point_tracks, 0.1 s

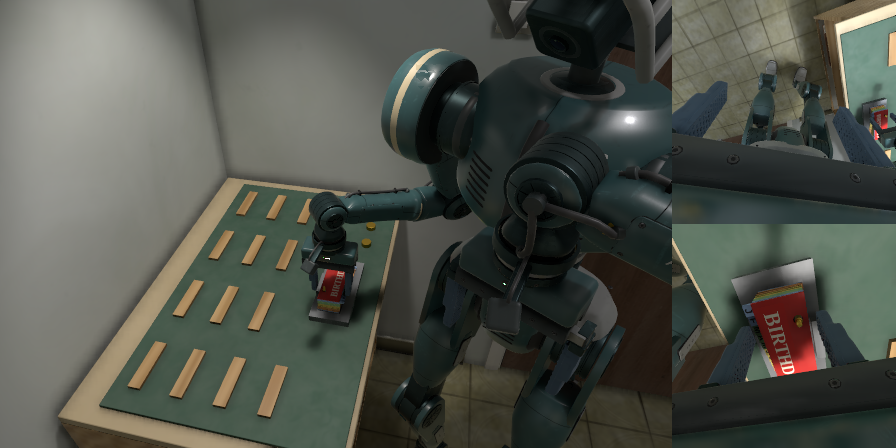R -10 137 1069, 3 78 63, -97 -13 20, 64. L 173 127 509, 2 77 64, -71 -44 55, 110. Base. Camera 862, -2 -77 -64
0: (328.6, 244.5, 0.994)
1: (349.3, 288.3, 1.061)
2: (312.1, 282.4, 1.078)
10: (527.4, 261.6, 0.433)
11: (448.2, 310.9, 0.545)
12: (560.3, 382.5, 0.473)
base: (0.000, 0.000, 0.000)

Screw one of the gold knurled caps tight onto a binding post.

0: (329.7, 236.9, 0.992)
1: (351.0, 281.3, 1.059)
2: (312.3, 275.3, 1.076)
10: (527.5, 261.8, 0.433)
11: (448.3, 311.0, 0.545)
12: (560.4, 382.7, 0.473)
